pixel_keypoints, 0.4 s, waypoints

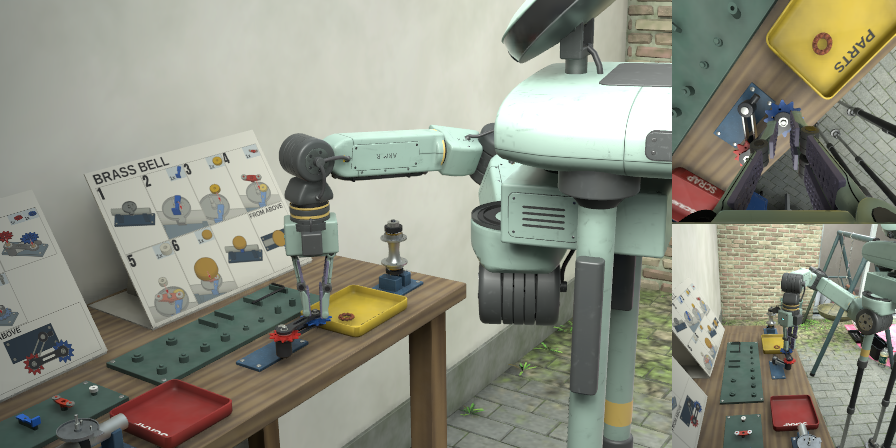R -34 131 1561, 5 95 30, 100 -6 4, 15. Camera 675, -4 -95 -30

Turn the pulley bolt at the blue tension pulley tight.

R477513502476622493486611510
